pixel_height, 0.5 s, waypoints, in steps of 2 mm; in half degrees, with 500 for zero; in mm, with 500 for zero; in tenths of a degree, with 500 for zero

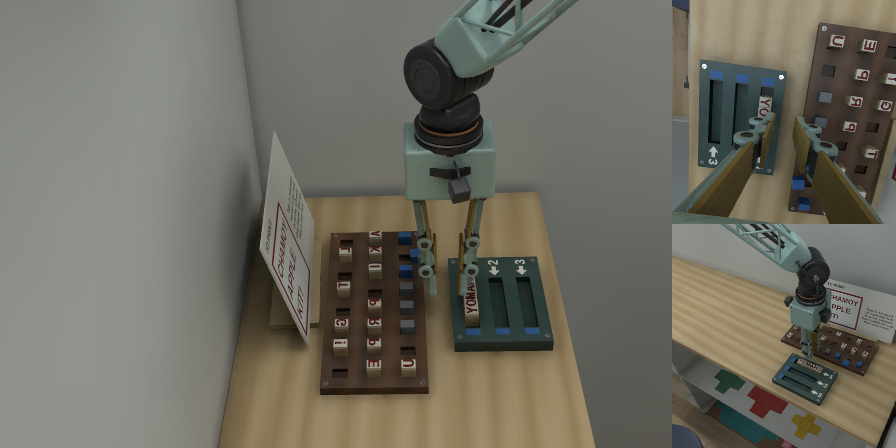R 110 894 1046, 1 100 -1, -100 1 4, 29. Base. Camera 1850, -4 60 80, 100 6 0

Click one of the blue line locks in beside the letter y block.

R405252474501500501500 B500500500
